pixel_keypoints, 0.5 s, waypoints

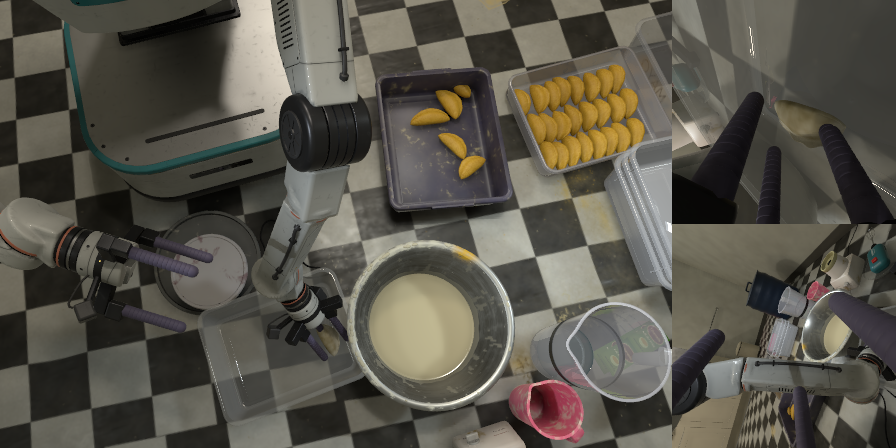R -214 90 739, 94 31 10, -32 95 6, 116. L -11 268 1131, 44 70 57, -47 -37 80, 60. Camera 1193, 0 -26 -96

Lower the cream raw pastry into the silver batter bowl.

R277552500370524500342652500 L470624507490662497500681517
